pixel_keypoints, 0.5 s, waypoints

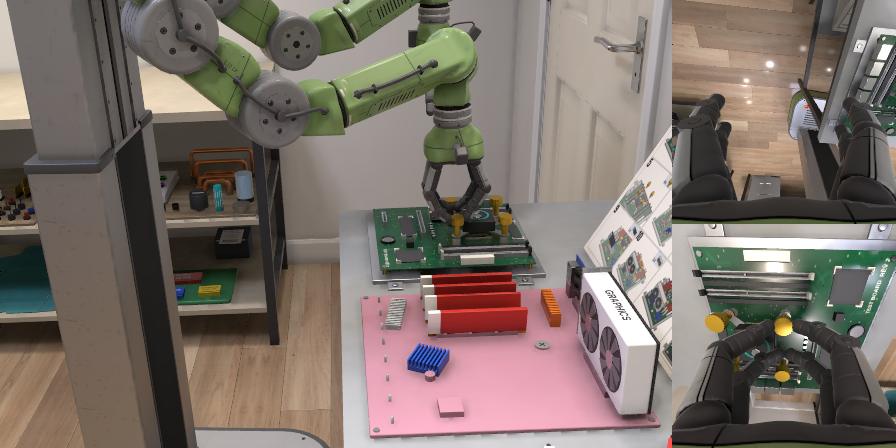R 196 -22 1310, 9 91 40, -99 10 -1, 17, tips 18 -17 147, 18 16 146, -18 8 143, -18 -8 143. L 191 -248 1569, 4 91 40, 6 40 -91, 126, tips 18 74 147, 18 -74 147, -18 -74 147, -18 74 147. Base. Camera 588, -4 -91 -41

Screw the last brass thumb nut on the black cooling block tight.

R627376494632484486625478500t500508497i500491497m500500500r500500499 L596220500601326500589298500 B500500500
